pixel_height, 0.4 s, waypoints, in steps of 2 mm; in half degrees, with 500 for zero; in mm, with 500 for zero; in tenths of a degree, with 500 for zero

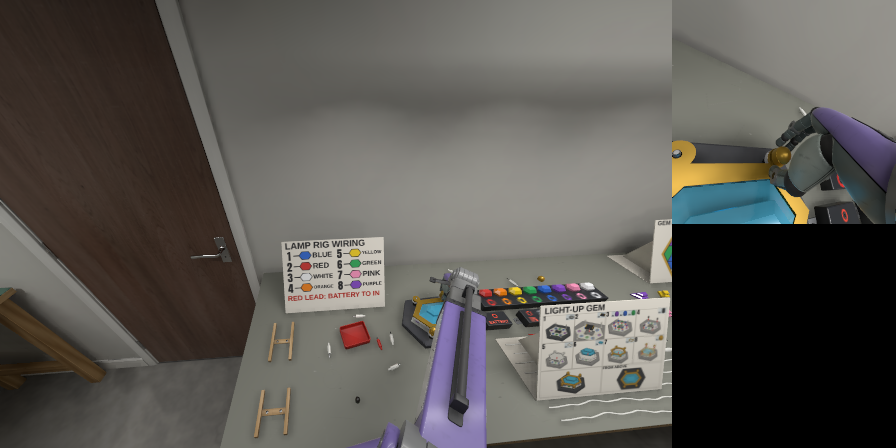R 446 766 595, 0 100 -2, 39 2 92, 28, tips 15 26 122, 24 69 123, 6 69 123, -8 30 75, -18 31 68. Base. Camera 1703, 0 57 82, 100 0 0

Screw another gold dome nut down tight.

R443292470501398501499t500500500i500499500m500499500r500502503l500501503 B500500500
